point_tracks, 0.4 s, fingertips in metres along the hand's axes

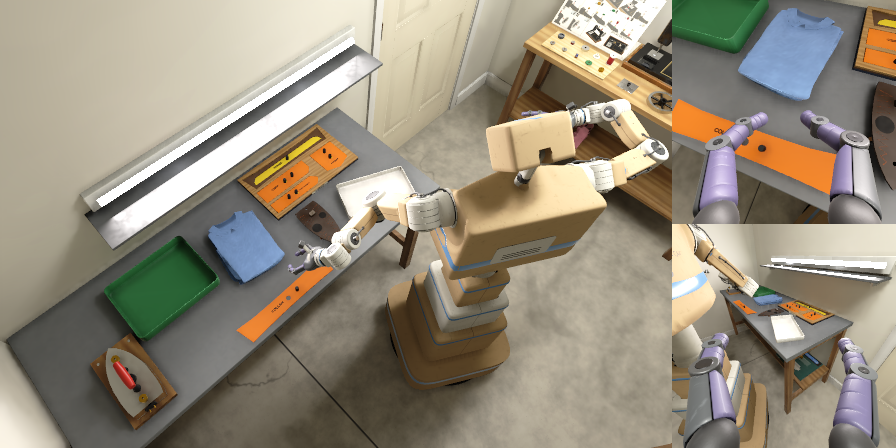R 727 -357 1789, -98 21 8, -13 -83 55, 126, tips 0 -74 146, 0 74 147. L -148 130 1725, -65 11 75, 40 -79 47, 38, tips 0 27 146, 0 -27 146. Base. Camera 1684, 0 -52 -86
0: (564.1, 119.5, 1.779)
1: (538.5, 141.2, 1.749)
2: (524.5, 112.8, 1.829)
3 thumb: (0.000, -0.074, 0.146)
4 index: (0.000, 0.074, 0.147)
10: (314.5, 257.4, 1.635)
11: (297.2, 252.8, 1.739)
12: (290.0, 266.1, 1.712)
13 thumb: (0.000, 0.027, 0.146)
14 index: (0.000, -0.027, 0.146)
base: (0.000, 0.000, 0.000)

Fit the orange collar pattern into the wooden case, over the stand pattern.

0: (564.1, 119.5, 1.779)
1: (538.4, 141.3, 1.748)
2: (524.4, 112.9, 1.828)
10: (315.4, 279.8, 1.649)
11: (299.3, 273.5, 1.755)
12: (291.6, 286.6, 1.728)
13 thumb: (0.000, 0.028, 0.145)
